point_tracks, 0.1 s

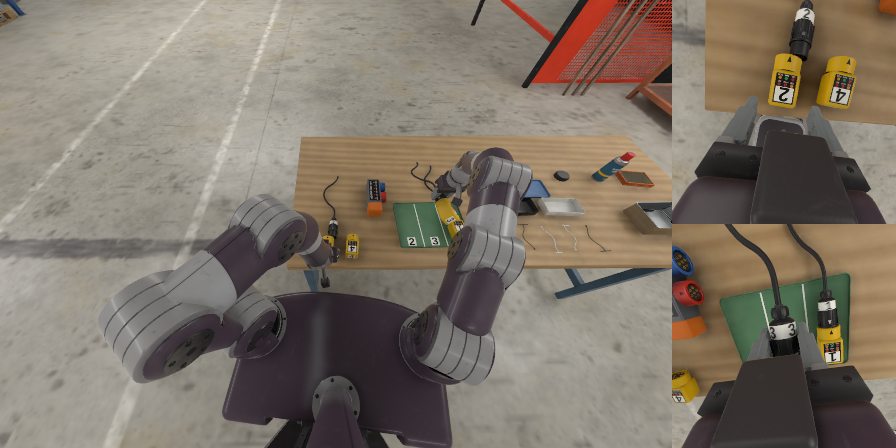R 415 -112 895, -1 32 95, 100 -2 1, 39. L -39 101 817, 3 7 100, 100 6 -4, 72. Camera 1688, 0 -52 -85
0: (454.1, 179.7, 0.782)
1: (431.5, 195.0, 0.895)
2: (446.1, 194.7, 0.896)
10: (321.3, 252.8, 0.697)
11: (336.9, 251.6, 0.815)
12: (311.8, 250.0, 0.818)

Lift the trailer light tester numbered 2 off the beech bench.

0: (453.5, 180.5, 0.785)
1: (435.9, 195.6, 0.899)
2: (440.8, 195.5, 0.899)
10: (321.4, 252.9, 0.702)
11: (336.9, 251.7, 0.820)
12: (311.9, 250.0, 0.823)
